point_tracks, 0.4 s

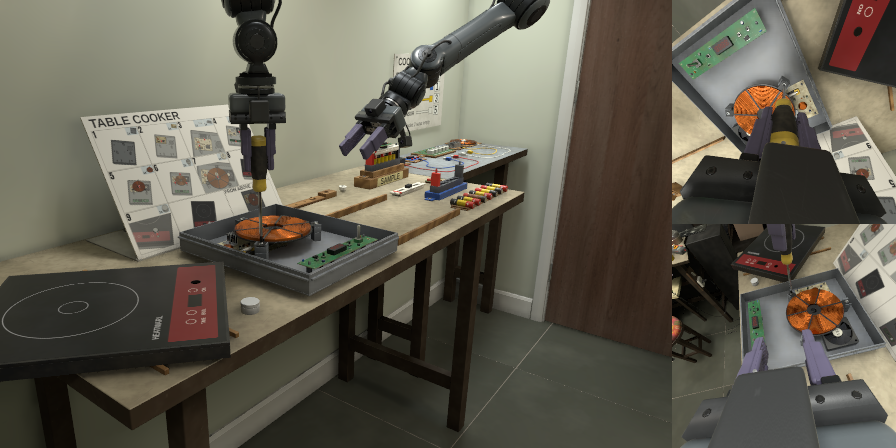R 41 -157 1136, -57 70 -43, -74 -21 64, 46. L -140 -111 983, -1 95 30, -97 6 -24, 30. Base. Camera 1195, 2 -95 -30
0: (385.2, 113.2, 1.188)
1: (367.0, 150.3, 1.115)
2: (342.9, 146.3, 1.158)
10: (255.4, 94.1, 0.947)
11: (243.6, 162.5, 0.977)
12: (271.5, 161.5, 0.989)
base: (0.000, 0.000, 0.000)

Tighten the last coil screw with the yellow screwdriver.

0: (385.3, 113.4, 1.188)
1: (367.1, 150.3, 1.116)
2: (343.1, 146.4, 1.158)
10: (256.3, 95.3, 0.948)
11: (252.6, 162.7, 0.986)
12: (262.8, 163.5, 0.981)
